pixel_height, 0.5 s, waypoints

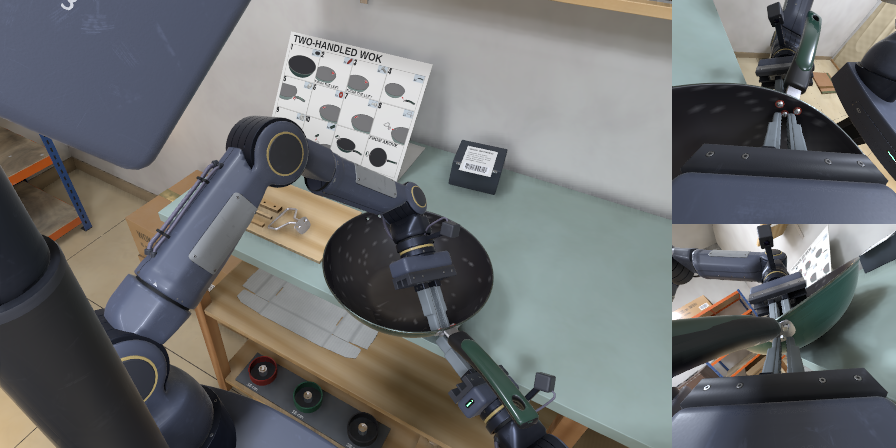R 192 691 462, -49 -9 87, 74 49 47, 7. L 181 679 493, 25 54 -80, -83 -30 -46, 8. Base. Camera 746, 0 67 74, 100 0 0

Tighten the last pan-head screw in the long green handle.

R444339057508507482497 L440325065513513467496 B500500500
